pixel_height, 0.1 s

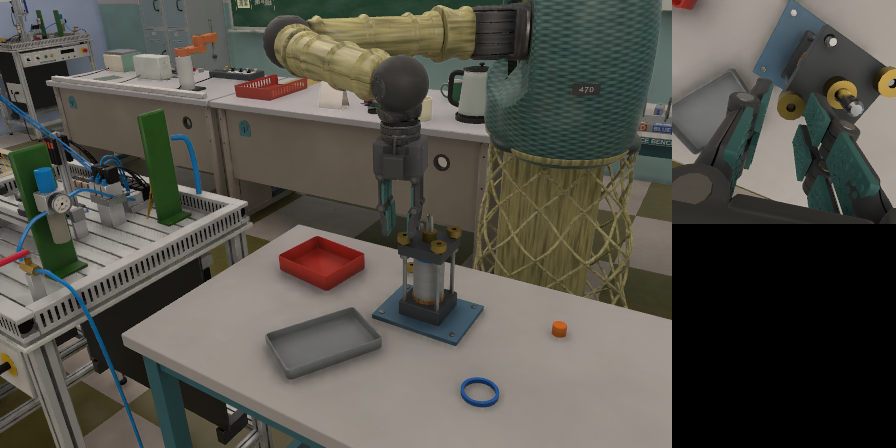R 91 408 867, 1 100 0, 94 0 -34, 30. Base. Camera 607, -2 43 90, 100 5 0

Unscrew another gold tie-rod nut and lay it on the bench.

R400220199501550500500 B500500500
